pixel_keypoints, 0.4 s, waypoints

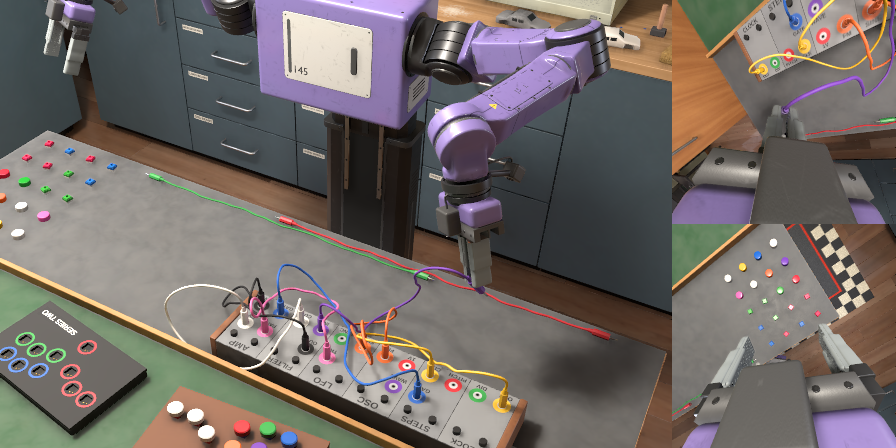R -551 -332 1599, -34 87 35, -60 -49 63, 94. L 205 74 1154, 17 92 36, -36 -28 89, 10. Base. Camera 972, 0 -79 -62

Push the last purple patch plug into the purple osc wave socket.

R240167500 L599489479586606469597613479 B500500500
